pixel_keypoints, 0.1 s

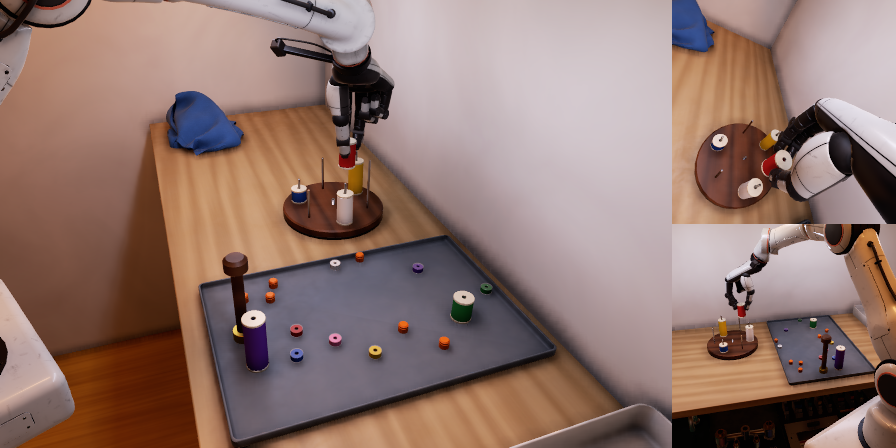R 23 -159 1043, -1 85 52, 25 -50 83, 25, tips 21 44 176, 33 90 178, 9 89 178, -14 61 79, -31 59 72. Base. Camera 603, 1 -85 -53

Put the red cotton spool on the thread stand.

R501274536498366541501357528t500512497i500495499m501494497r499500500l501500501 B500500500
